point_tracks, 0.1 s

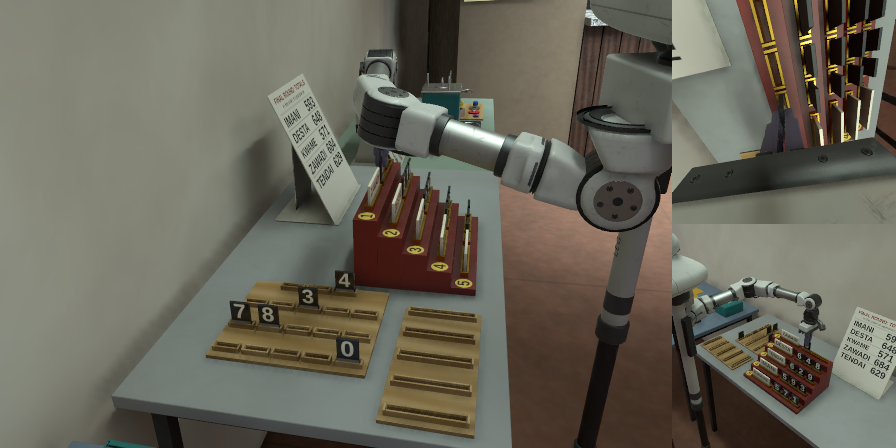R 108 -150 1356, 4 90 42, 97 6 -22, 5. Base. Camera 664, -4 -90 -43
0: (380.1, 110.0, 1.305)
1: (375.3, 159.7, 1.359)
2: (385.7, 160.1, 1.353)
base: (0.000, 0.000, 0.000)

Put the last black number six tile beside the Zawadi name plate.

0: (380.6, 113.1, 1.308)
1: (372.9, 162.4, 1.363)
2: (388.3, 163.1, 1.355)
